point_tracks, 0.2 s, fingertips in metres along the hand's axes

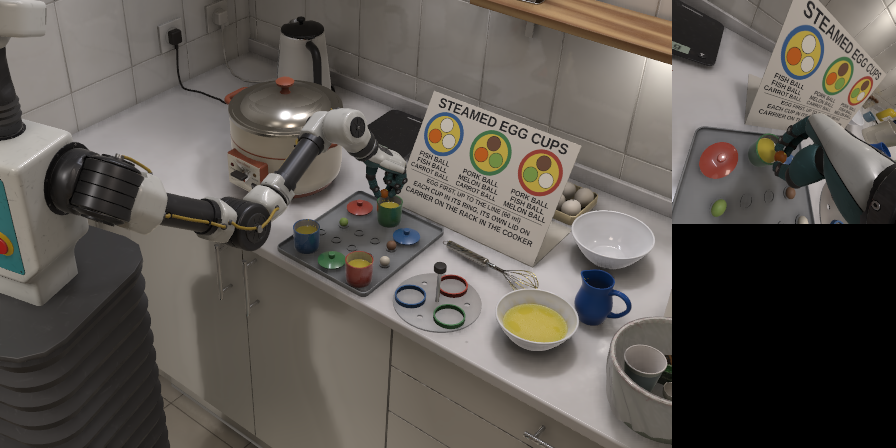R 108 -74 2028, -2 81 59, 93 -21 31, 12, tips 15 32 124, 24 60 126, 6 60 125, -10 43 56, -22 42 51. Base. Camera 1236, 0 -81 -59
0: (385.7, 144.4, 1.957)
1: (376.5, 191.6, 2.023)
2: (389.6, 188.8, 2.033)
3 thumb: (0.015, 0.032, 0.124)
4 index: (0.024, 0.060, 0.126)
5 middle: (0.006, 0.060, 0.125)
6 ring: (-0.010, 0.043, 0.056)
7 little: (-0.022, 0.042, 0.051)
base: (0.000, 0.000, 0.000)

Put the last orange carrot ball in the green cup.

0: (391.3, 144.2, 1.966)
1: (384.6, 190.4, 2.035)
2: (393.1, 189.2, 2.039)
3 thumb: (0.016, 0.042, 0.121)
4 index: (0.023, 0.054, 0.123)
5 middle: (0.006, 0.055, 0.123)
6 ring: (-0.010, 0.042, 0.056)
7 little: (-0.021, 0.041, 0.051)
